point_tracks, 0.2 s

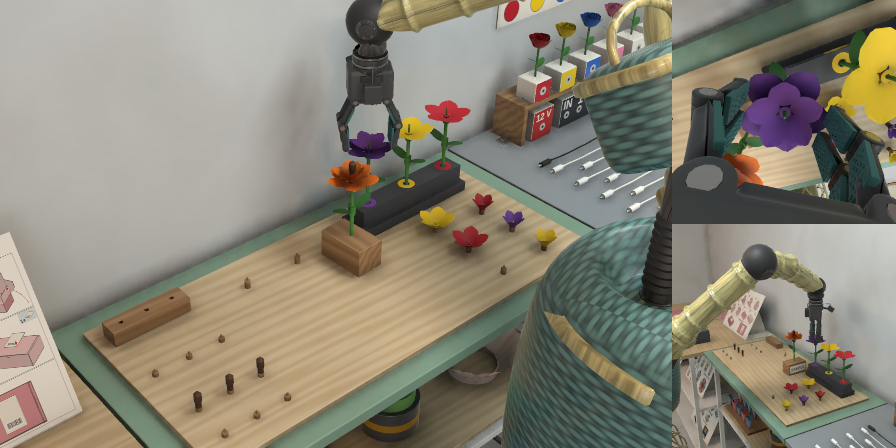R 61 -160 1839, 0 82 57, 100 -5 7, 76. Base. Camera 1126, 0 -82 -57
0: (368.8, 78.1, 1.771)
1: (342.1, 138.0, 1.836)
2: (393.4, 135.7, 1.843)
base: (0.000, 0.000, 0.000)

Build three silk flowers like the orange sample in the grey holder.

0: (368.9, 77.6, 1.771)
1: (342.1, 137.5, 1.836)
2: (393.5, 135.2, 1.842)
